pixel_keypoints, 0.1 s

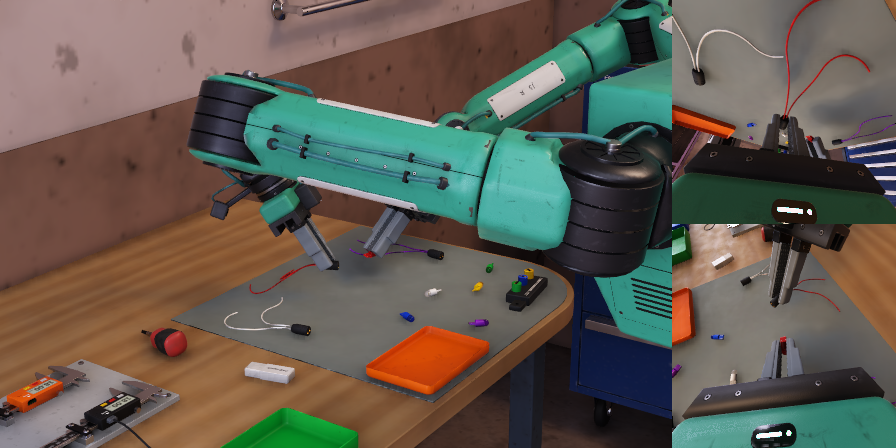R 62 34 1698, -56 81 -19, -62 -25 74, 9. L -17 51 1645, 54 82 18, 18 -32 93, 13. Camera 657, -3 -94 -33

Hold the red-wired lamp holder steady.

R582438501543535502534529499 L442456487486547495488555502
